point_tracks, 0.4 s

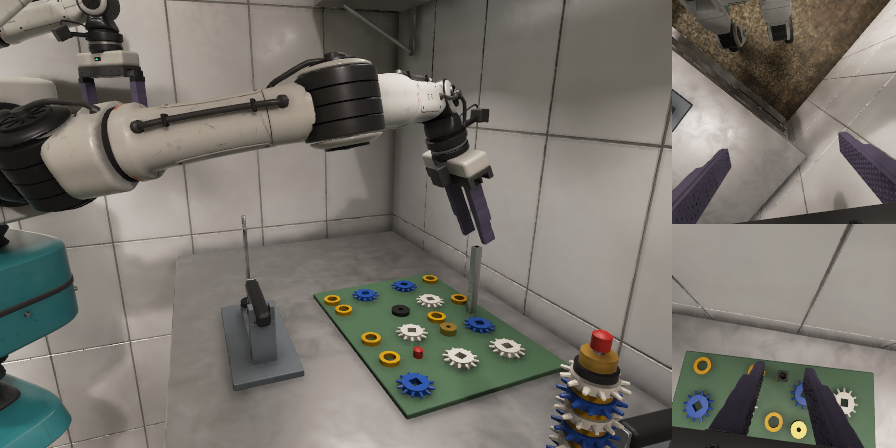R 264 14 791, 40 82 40, 35 27 -90, 46. L -472 -196 920, 1 96 29, -92 -10 38, 128. Base. Camera 1272, -1 -96 -29
0: (457.6, 174.7, 0.743)
1: (464.8, 225.5, 0.821)
2: (487.6, 235.5, 0.761)
10: (109.5, 75.0, 0.885)
11: (94.7, 132.5, 0.948)
12: (143.9, 134.1, 0.892)
base: (0.000, 0.000, 0.000)

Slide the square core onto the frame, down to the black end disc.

0: (456.6, 190.3, 0.751)
1: (466.2, 239.8, 0.824)
2: (484.5, 248.8, 0.775)
10: (109.4, 75.1, 0.885)
11: (94.6, 132.5, 0.948)
12: (143.9, 134.1, 0.892)
